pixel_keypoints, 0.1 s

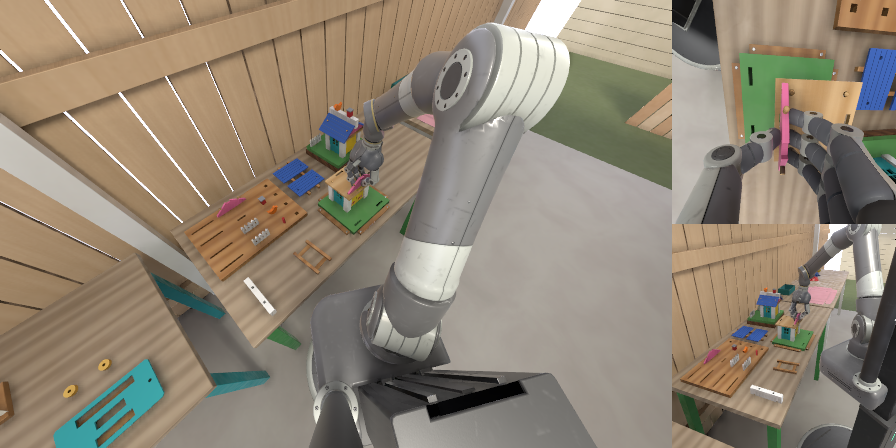R 97 -170 866, -8 47 88, -71 -65 28, 2, tips 0 -14 175, 30 11 178, 0 11 178, -30 11 178. Base. Camera 813, 0 -54 -84

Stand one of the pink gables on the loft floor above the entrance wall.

R530400503525434504523432500t500528485i500484493m500485493r500484493 B500500500
